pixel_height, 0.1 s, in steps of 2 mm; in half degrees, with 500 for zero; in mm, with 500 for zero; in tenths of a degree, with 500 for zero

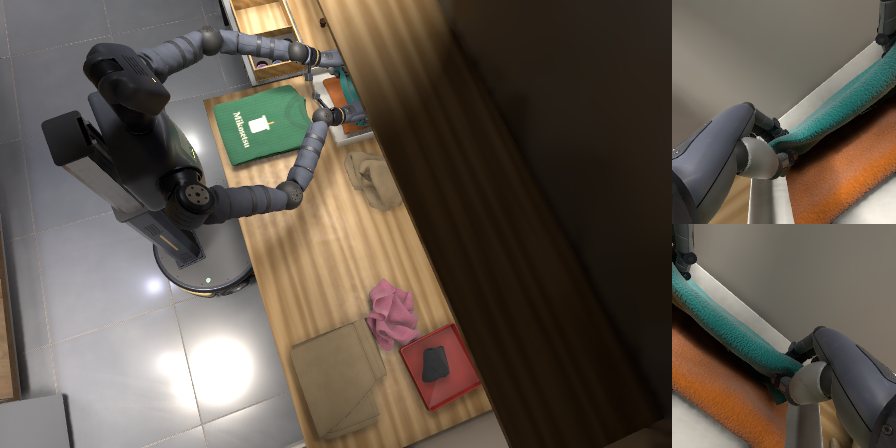R 187 1319 885, 37 90 22, 78 -43 45, 1, tips 19 42 123, 21 59 126, 5 57 125, -12 48 119, -27 53 109. L 122 1316 1069, 43 90 7, -88 44 -16, 1, tips 19 -42 124, 22 -60 126, 4 -56 125, -13 -51 122, -27 -53 109. Base. Camera 2136, 7 95 32, 100 -7 0

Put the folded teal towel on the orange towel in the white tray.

R357116407499500501499t502536479i498474488m500488494r500500500l500500500 L340075408500500501499t498483493i498515495m501506498r500500500l500501500 B500500500
